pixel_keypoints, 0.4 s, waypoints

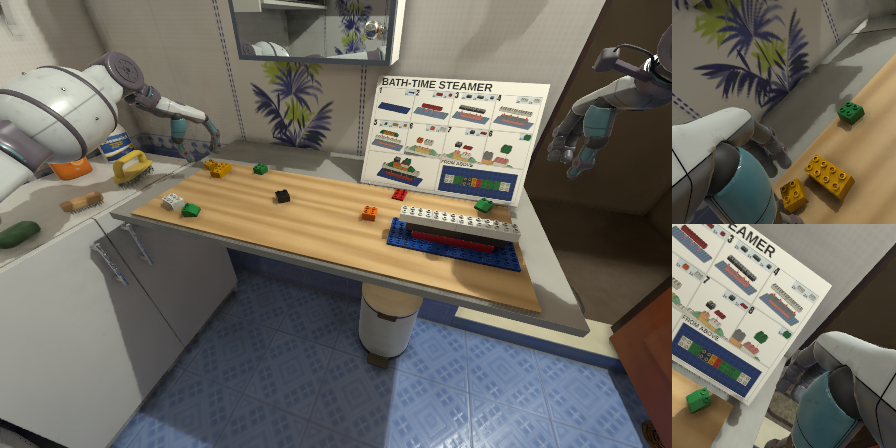R 472 -128 534, 0 79 61, 31 -58 75, 58, tips 21 19 153, 34 97 154, 9 97 154. L -410 -220 803, 3 76 65, -61 53 -59, 58, tips 21 -19 153, 34 -97 155, 9 -97 154. Base. Head 11 38. Camera 389, 0 -79 -61

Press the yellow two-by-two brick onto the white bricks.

R766309501737418496722393505t500500500i500500500 L358344543363407545382396533t500494500i500508500m500507500 B500500500
